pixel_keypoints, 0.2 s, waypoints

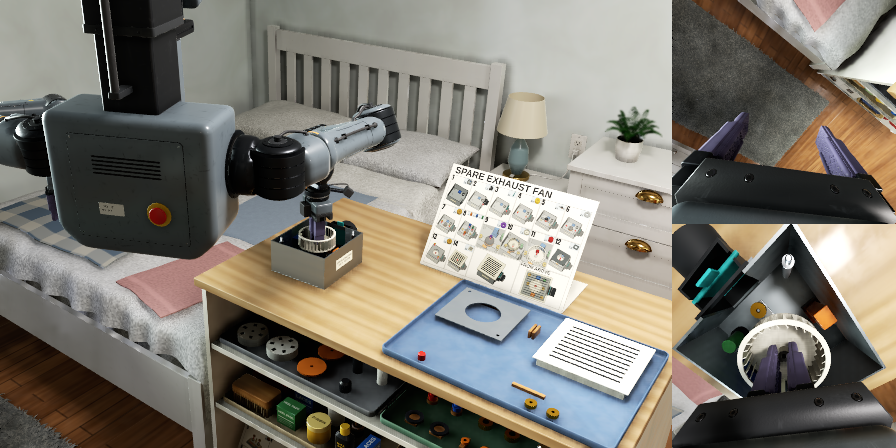R -52 40 2005, -1 90 44, 44 40 -81, 14. L -686 -19 1891, -2 90 44, 98 11 -19, 94. Base. Camera 1004, 2 -90 -44

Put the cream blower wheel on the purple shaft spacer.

R481464501479520498482525504 L233425500259491500220484500 B500500500
